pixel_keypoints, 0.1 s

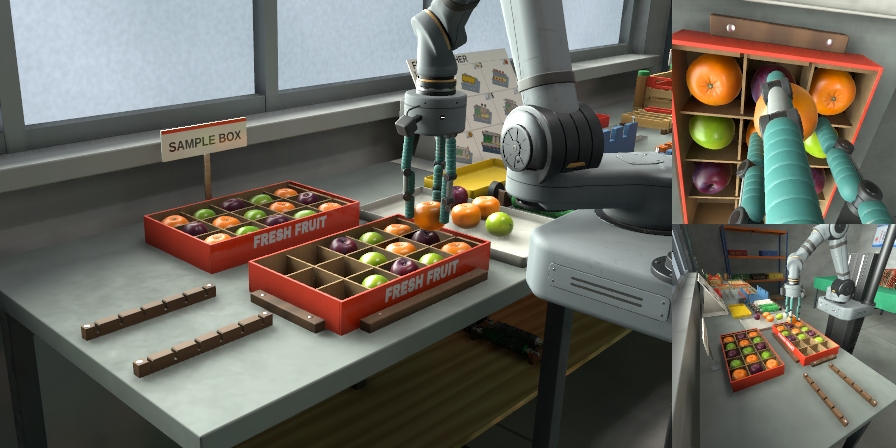R 160 -25 1308, -1 95 33, 100 -3 9, 54. Base. Camera 497, 1 -95 -33

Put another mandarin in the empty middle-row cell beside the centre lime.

R574381472550488473591486473
